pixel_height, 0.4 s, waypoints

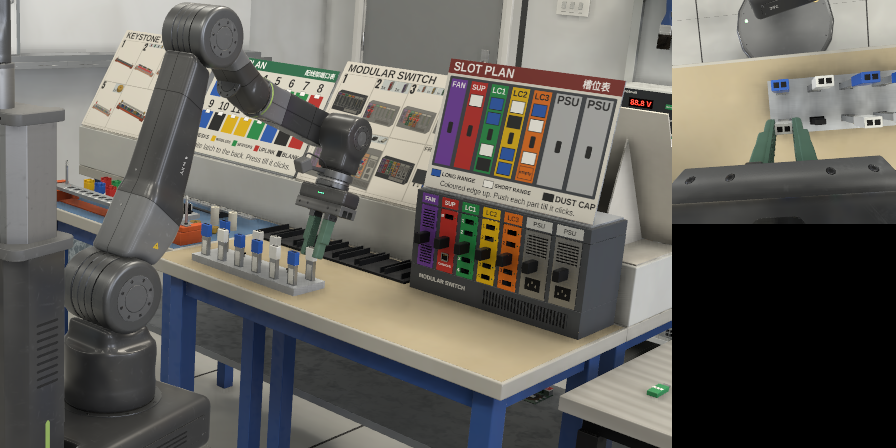R -10 504 1826, -22 94 -25, -74 0 67, 19. Base. Camera 574, 2 24 97, 100 -7 0

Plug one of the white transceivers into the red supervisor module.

R313236095501500500481 B500500500
